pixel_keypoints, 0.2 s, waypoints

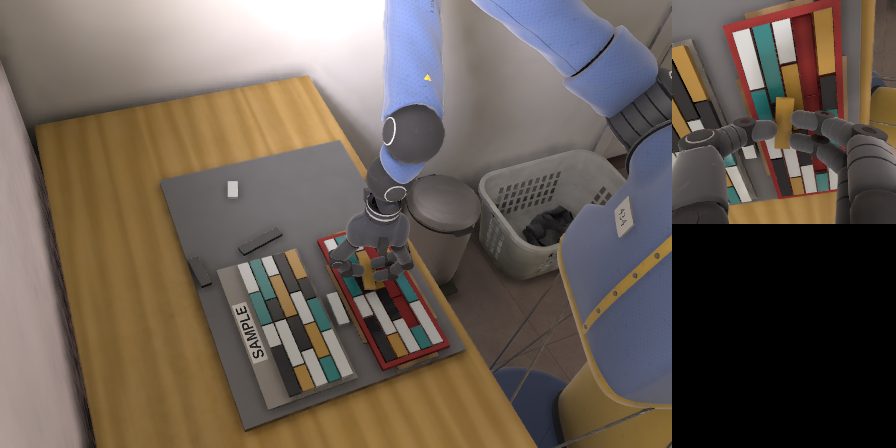R 60 93 1211, -10 63 77, 99 -5 16, 14, tips 0 -19 158, 15 17 160, -15 17 160. Base. Camera 1033, 9 -64 -76

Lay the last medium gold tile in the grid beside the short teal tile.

R561538488546596490555593489t500504498i500496498m500497499 B500500500
